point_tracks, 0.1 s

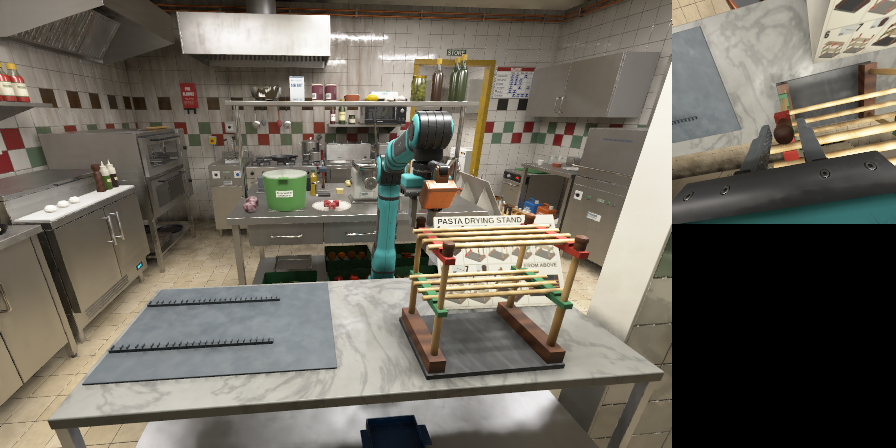R 219 -6 779, 0 94 35, 100 -3 9, 35. Base. Camera 589, 0 -94 -34
0: (425.0, 174.1, 0.737)
1: (409.7, 220.9, 0.776)
2: (430.6, 220.2, 0.781)
base: (0.000, 0.000, 0.000)

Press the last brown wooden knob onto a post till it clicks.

0: (425.1, 174.3, 0.737)
1: (409.8, 221.1, 0.776)
2: (430.7, 220.4, 0.782)
